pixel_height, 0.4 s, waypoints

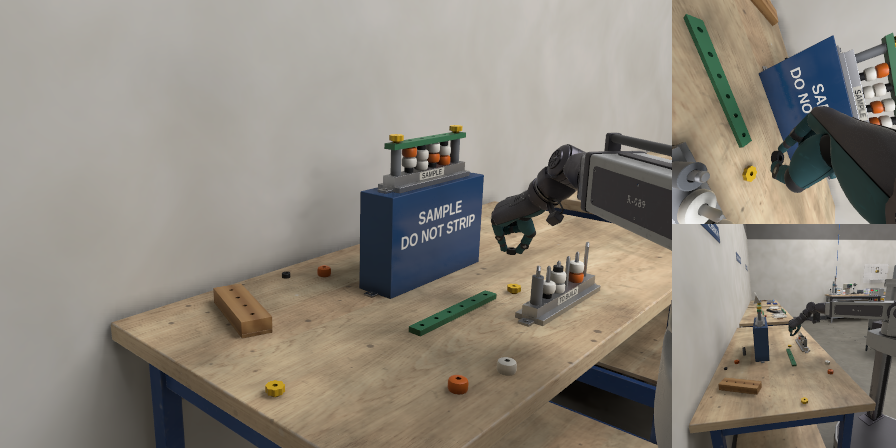R 359 407 1277, 19 90 38, -90 0 44, 0, tips 15 32 122, 16 62 122, 7 33 71, -8 29 65, -17 31 58. Base. Camera 526, 0 27 96, 100 0 0

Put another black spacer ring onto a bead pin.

R554233141500499500499t501508498i501493498m500500500r500500499l501500501 B500500500
